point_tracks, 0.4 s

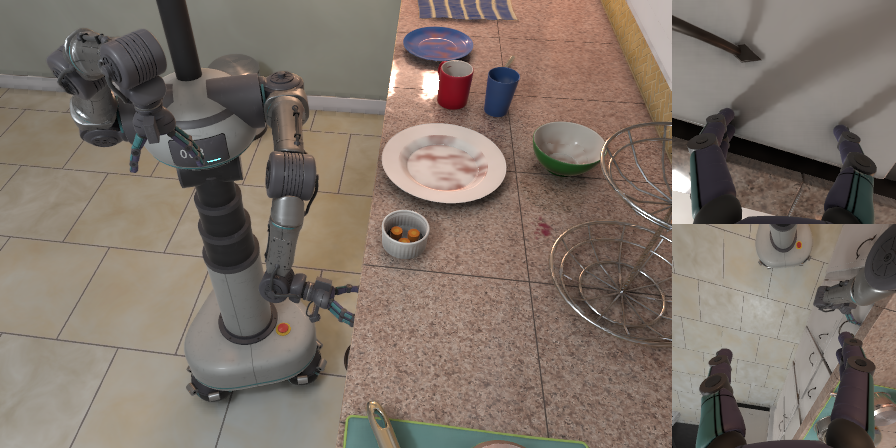R -256 -94 811, 2 69 73, 98 -15 12, 83, tips 0 -50 96, 8 49 97, -8 49 97. L 49 161 1048, 96 26 -3, 17 -53 83, 82, tips 0 48 95, 8 -45 97, -8 -46 97. Camera 970, -2 -69 -73
0: (144.2, 93.0, 0.724)
1: (131.2, 166.1, 0.805)
2: (200.5, 156.6, 0.818)
3: (0.000, -0.050, 0.096)
4: (0.008, 0.049, 0.097)
5: (-0.008, 0.049, 0.097)
10: (301.3, 288.5, 1.052)
11: (363.5, 288.3, 1.091)
12: (356.7, 322.8, 1.006)
13: (0.000, 0.048, 0.095)
14: (0.008, -0.045, 0.097)
15: (-0.008, -0.046, 0.097)

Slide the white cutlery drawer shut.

0: (143.6, 93.0, 0.724)
1: (130.7, 166.1, 0.805)
2: (200.0, 156.6, 0.818)
10: (310.5, 290.2, 1.050)
11: (372.5, 290.3, 1.087)
12: (366.3, 324.4, 1.004)
13: (0.000, 0.046, 0.096)
14: (0.008, -0.046, 0.097)
